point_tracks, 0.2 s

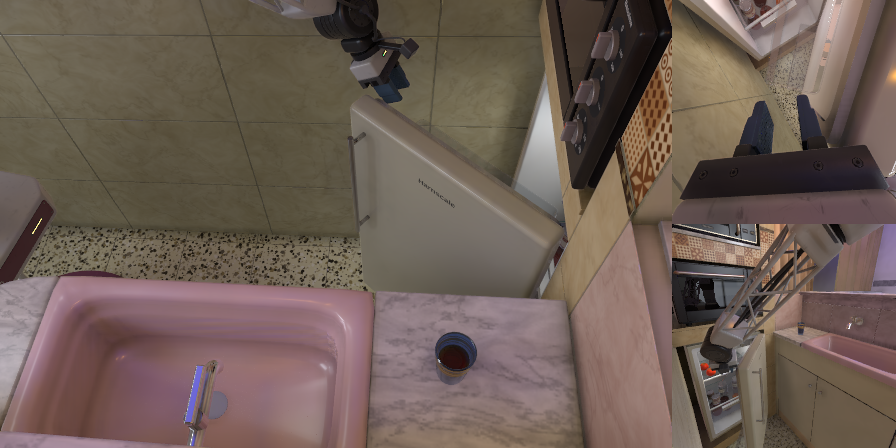R 119 -269 1205, 54 62 56, -42 78 -46, 30. Camera 1011, -7 -53 -84
0: (363.5, 41.3, 1.137)
1: (399.1, 80.5, 1.216)
2: (389.7, 97.4, 1.193)

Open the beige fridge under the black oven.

0: (357.1, 47.9, 1.125)
1: (393.0, 87.8, 1.204)
2: (382.6, 104.8, 1.181)
